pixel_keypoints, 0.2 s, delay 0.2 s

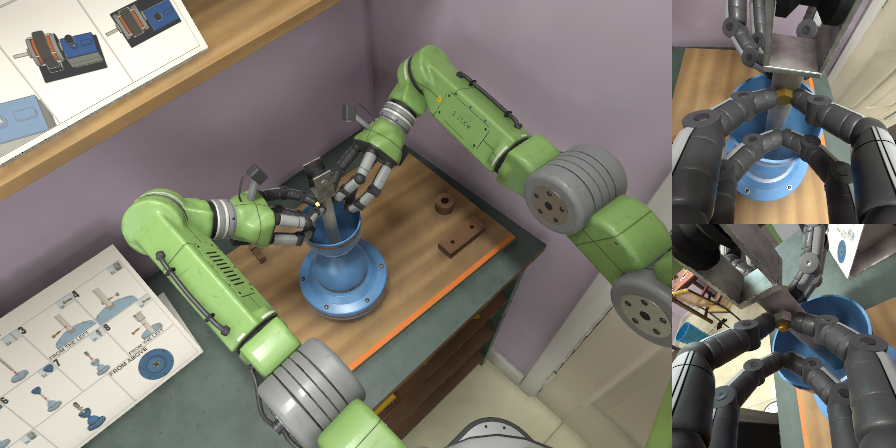R 12 -41 793, -55 83 3, -37 -28 89, 9, tips 18 -13 146, 18 12 146, -18 5 146, -18 -7 146. L -41 -15 786, 80 -5 60, 50 60 -63, 6, tips 19 11 146, 18 -11 146, -18 -6 145, -18 3 145. Base. Camera 1786, -12 -56 -82

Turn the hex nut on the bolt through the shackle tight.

R545374500511466495502460505t500497499i500506499m500505499r500495499 L410490500478490503472480498t499471483i499540471m500536473r500463471 B500500500
